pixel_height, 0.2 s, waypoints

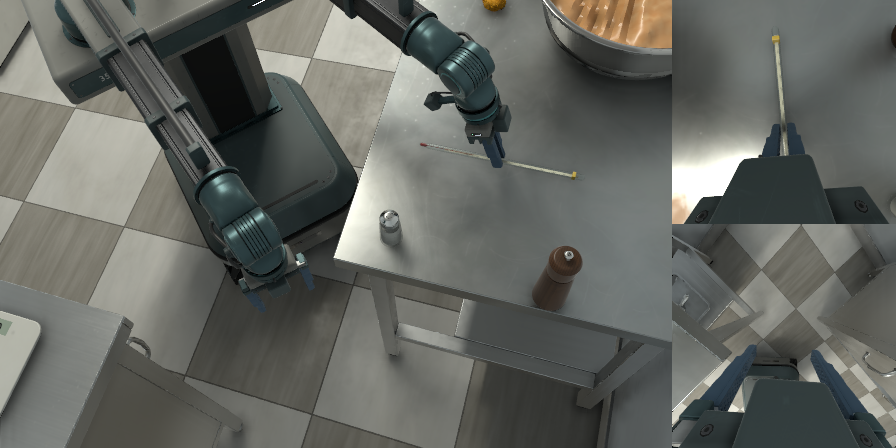R -221 1063 383, 0 100 0, -91 0 -41, 80. L 162 1053 623, 28 96 -9, -31 0 -95, 10. Camera 1093, -11 90 43, 99 12 0

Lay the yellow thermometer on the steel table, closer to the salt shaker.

R284293031 L467162041500500500498
